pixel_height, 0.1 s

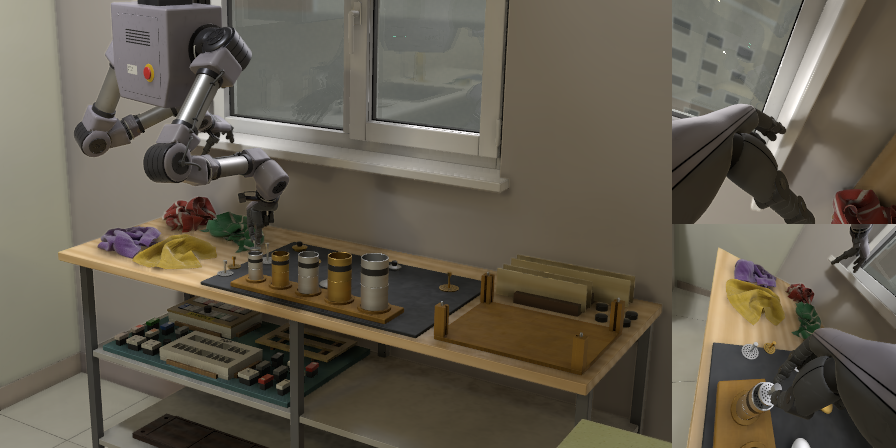R -216 824 2630, 0 100 1, -35 -1 94, 0, tips 15 35 124, 21 57 125, 5 44 66, -12 42 59, -27 39 53. L -385 685 3197, -21 81 56, -65 31 -69, 96, tips 15 12 123, 26 -105 124, 5 -106 125, -16 -106 122, -40 -102 103. Base. Camera 970, 0 28 96, 100 -1 0

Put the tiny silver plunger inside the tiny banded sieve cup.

R255239143t502506499i499495498m500500500r500500500l500500500 L216145285 B500500500
